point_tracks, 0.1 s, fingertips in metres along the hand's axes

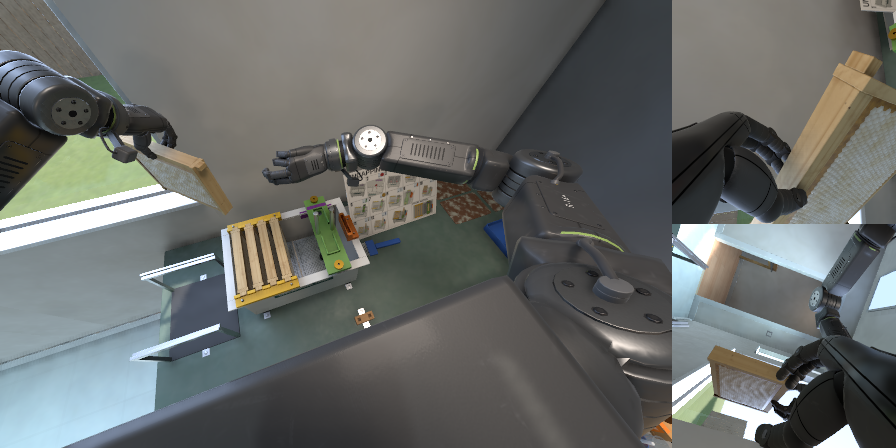R -127 -123 495, -81 -21 55, -56 58 -60, 44, tips 13 11 104, 20 68 105, 5 67 105, -9 34 56, -18 33 50. L -369 -156 470, -39 36 85, -42 75 -51, 21, tips 13 -21 104, 20 -55 105, 5 -55 106, -9 -35 47, -18 -35 42. Base. Head -19 57. Camera 866, 0 -54 -84
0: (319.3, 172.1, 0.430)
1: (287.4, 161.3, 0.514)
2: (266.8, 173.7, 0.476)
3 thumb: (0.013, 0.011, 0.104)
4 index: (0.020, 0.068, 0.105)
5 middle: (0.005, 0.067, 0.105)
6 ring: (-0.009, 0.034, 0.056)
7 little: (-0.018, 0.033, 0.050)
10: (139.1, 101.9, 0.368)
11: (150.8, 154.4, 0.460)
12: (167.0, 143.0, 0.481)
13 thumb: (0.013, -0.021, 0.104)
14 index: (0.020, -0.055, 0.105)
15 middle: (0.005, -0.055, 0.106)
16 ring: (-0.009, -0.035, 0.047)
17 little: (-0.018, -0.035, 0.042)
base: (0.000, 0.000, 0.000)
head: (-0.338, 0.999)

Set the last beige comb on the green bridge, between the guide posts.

0: (301.1, 179.9, 0.436)
1: (265.2, 164.8, 0.506)
2: (246.4, 181.7, 0.469)
6 ring: (-0.009, 0.034, 0.055)
7 little: (-0.017, 0.033, 0.050)
10: (142.3, 90.7, 0.364)
11: (155.4, 144.0, 0.458)
12: (165.5, 136.7, 0.471)
13 thumb: (0.014, -0.049, 0.094)
14 index: (0.018, -0.042, 0.100)
15 middle: (0.005, -0.041, 0.099)
head: (-0.336, 0.999)
